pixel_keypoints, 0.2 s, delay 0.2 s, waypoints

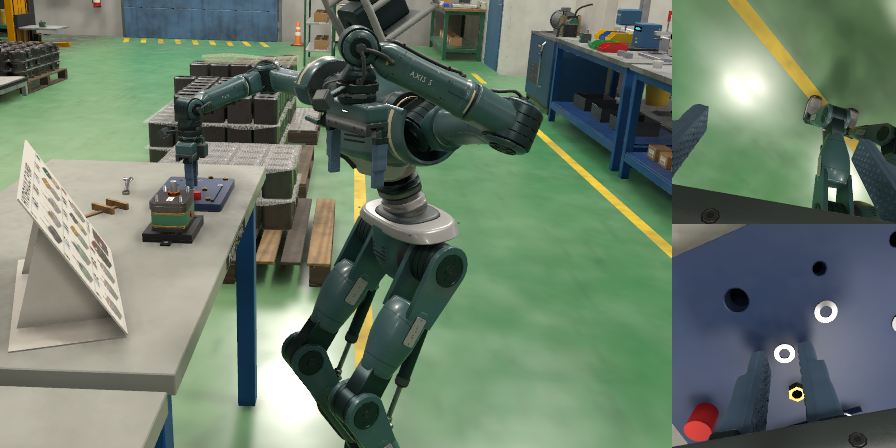R -399 -113 2054, -3 94 33, 15 -32 94, 23. L 32 -87 1250, -2 95 32, -58 -27 76, 110. Base. Camera 623, 3 -94 -33

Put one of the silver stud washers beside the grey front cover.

R354379502353446502359440502 L520316500 B500500500
